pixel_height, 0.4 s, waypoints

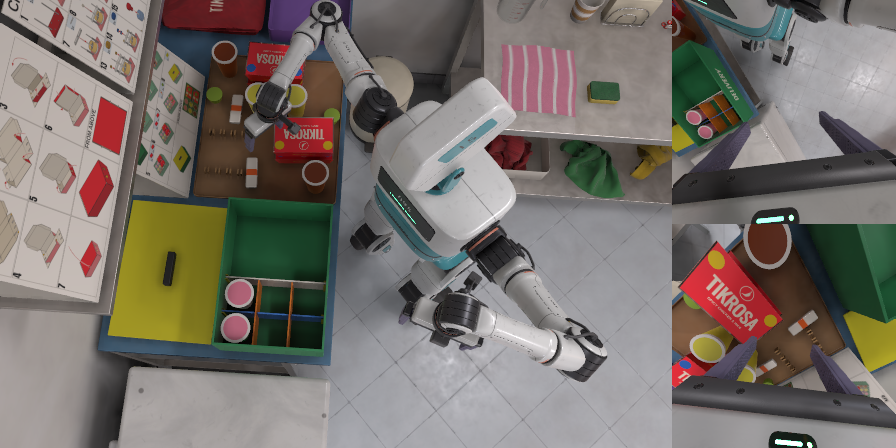R -160 1646 762, -15 99 6, -72 -7 -69, 100. L 245 1341 168, 0 100 0, 92 0 -39, 128. Base. Camera 1836, 3 96 29, 100 -3 0

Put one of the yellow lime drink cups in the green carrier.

R290091178493525488500 L432331494500500500500 B500500500
